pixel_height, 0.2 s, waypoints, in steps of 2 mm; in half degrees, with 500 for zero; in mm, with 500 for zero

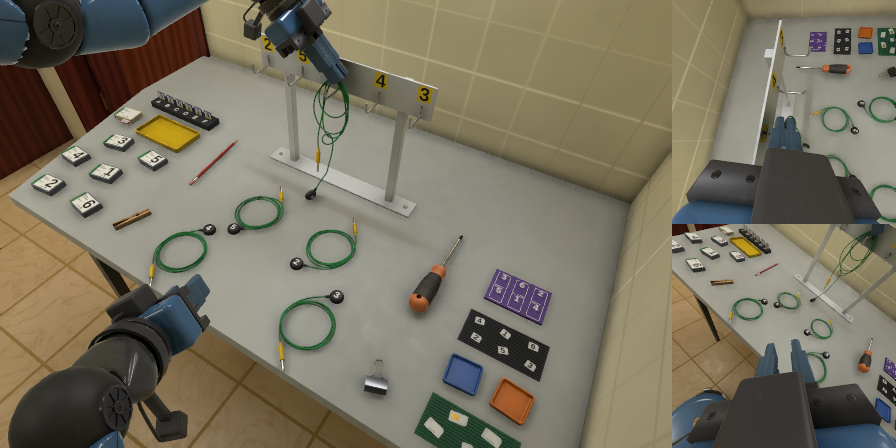R -175 450 288, 4 54 84, 87 -43 23, 22. L 7 354 659, 62 76 -16, -51 24 -82, 2. Camera 1424, 1 74 67, 100 -2 0

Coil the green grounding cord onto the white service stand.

R186293487 L335080528500500500501
